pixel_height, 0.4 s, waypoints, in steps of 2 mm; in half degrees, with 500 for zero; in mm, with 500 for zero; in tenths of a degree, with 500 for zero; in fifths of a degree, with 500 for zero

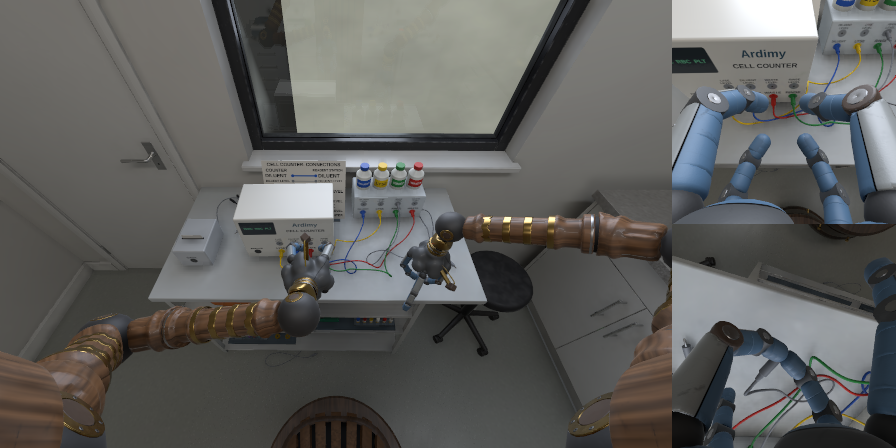R 278 842 450, -11 99 -2, -88 -9 47, 0, tips 0 -8 163, 116 0 177, 0 8 163, -116 0 177. L -70 671 428, 0 57 82, 71 -58 40, 56, tips 0 38 179, 37 0 179, 0 -38 178, -38 0 179. Base. Head 0 50. Camera 1745, 0 77 64, 100 0 0

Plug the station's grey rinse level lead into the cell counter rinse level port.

R410277462492531515500t500517483i500500500m500473473r499500499 L311257537500500500501t500500500i500500500m500500500r500500499 B500500500
